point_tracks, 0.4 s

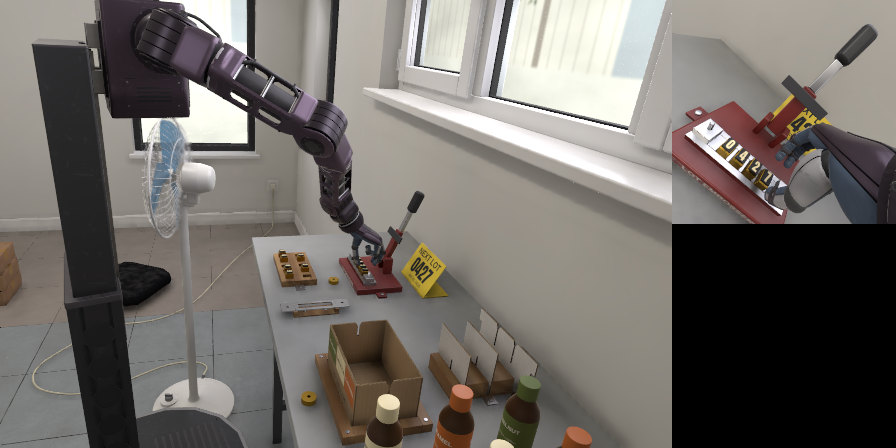R 79 97 1241, -6 93 37, 97 -4 26, 31, tips 12 17 105, 20 61 106, 5 61 105, -8 34 51, -18 33 46. Base. Camera 612, 6 -93 -37
0: (368.9, 217.3, 1.197)
1: (355.8, 260.2, 1.235)
2: (374.1, 259.0, 1.248)
3: (0.012, 0.017, 0.105)
4: (0.020, 0.061, 0.106)
5: (0.005, 0.061, 0.105)
6: (-0.008, 0.034, 0.051)
7: (-0.018, 0.033, 0.046)
base: (0.000, 0.000, 0.000)

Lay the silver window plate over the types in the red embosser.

0: (361.7, 212.7, 1.166)
1: (348.2, 256.8, 1.203)
2: (367.3, 255.7, 1.216)
5: (0.006, 0.061, 0.105)
6: (-0.008, 0.034, 0.054)
7: (-0.018, 0.033, 0.048)
